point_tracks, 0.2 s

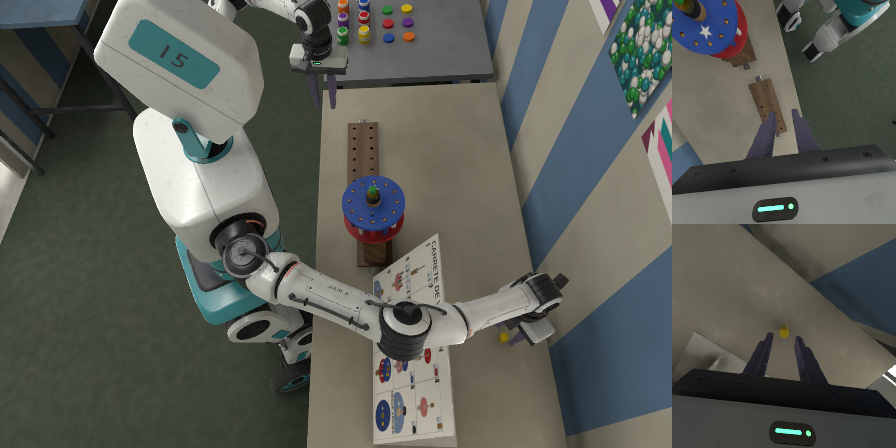R 413 259 1136, 7 49 87, 45 76 -47, 40. L -27 -316 1228, 8 49 87, -98 -10 14, 30. Base. Camera 1226, -8 -49 -87
0: (520.6, 314.8, 1.032)
1: (499.5, 320.0, 1.150)
2: (515.0, 341.8, 1.122)
10: (319.4, 65.4, 1.123)
11: (315.0, 100.7, 1.231)
12: (333.8, 101.8, 1.224)
base: (0.000, 0.000, 0.000)

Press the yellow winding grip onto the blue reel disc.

0: (519.2, 315.6, 1.040)
1: (498.8, 320.6, 1.158)
2: (514.2, 342.3, 1.130)
10: (319.3, 65.4, 1.123)
11: (314.9, 100.7, 1.231)
12: (333.7, 101.9, 1.224)
